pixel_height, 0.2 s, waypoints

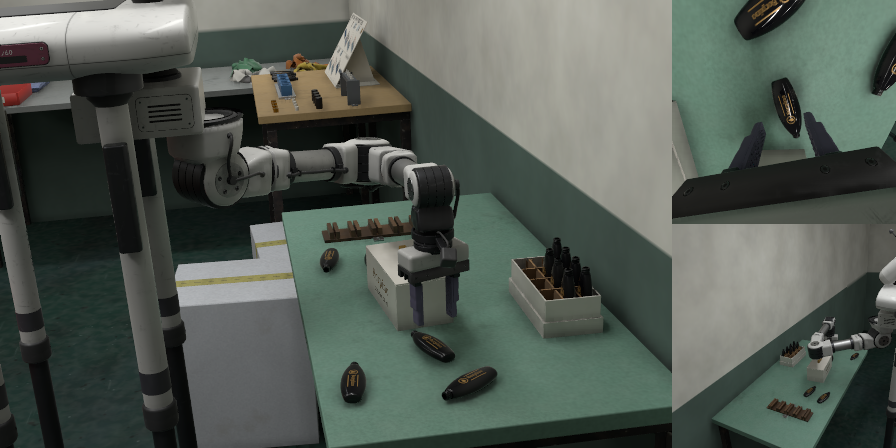R 129 636 1351, 0 100 0, -91 0 -41, 53. Base. Camera 708, -2 33 95, 100 6 0

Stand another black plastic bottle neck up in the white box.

R431315069500492500500 B500500500
